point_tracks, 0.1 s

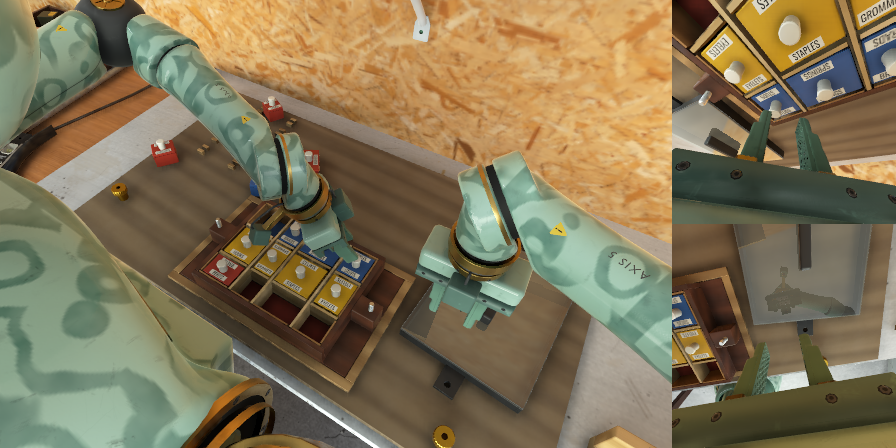R 152 110 537, 1 62 78, 87 39 -32, 36. L 18 35 671, 43 51 75, -19 -76 62, 30. Base. Camera 639, 0 -63 -78
0: (476.6, 255.7, 0.443)
1: (432.2, 298.4, 0.546)
2: (473.5, 317.9, 0.528)
10: (311.0, 204.3, 0.581)
11: (343.1, 232.6, 0.686)
12: (349.3, 257.0, 0.655)
base: (0.000, 0.000, 0.000)

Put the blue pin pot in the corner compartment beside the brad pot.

0: (436.1, 229.9, 0.471)
1: (400.8, 274.0, 0.575)
2: (440.3, 288.5, 0.560)
10: (286.6, 181.7, 0.592)
11: (319.5, 213.2, 0.700)
12: (324.6, 239.2, 0.665)
